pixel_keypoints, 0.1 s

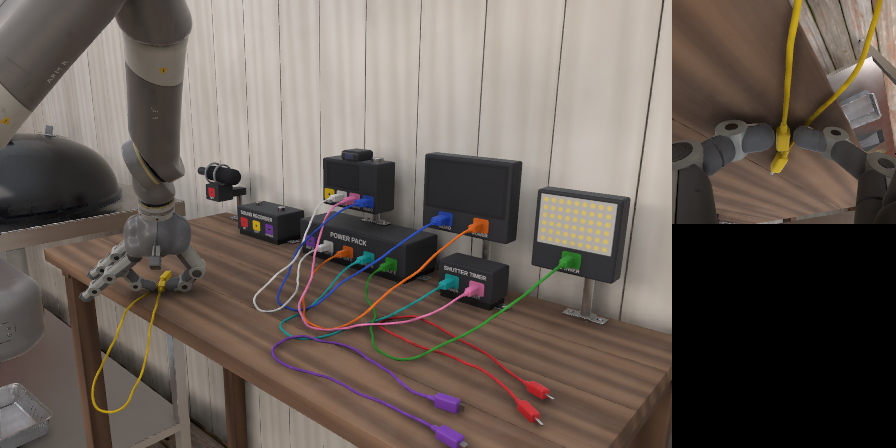R -330 122 1054, -14 81 56, -98 -2 -21, 16, tips 0 -21 157, 30 124 157, 0 19 160, -30 123 158. Base. Camera 392, 0 -97 -25

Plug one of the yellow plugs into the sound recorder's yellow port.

R323520498332596498317596499t500503501i500500500m500495500r500502499 B500500500
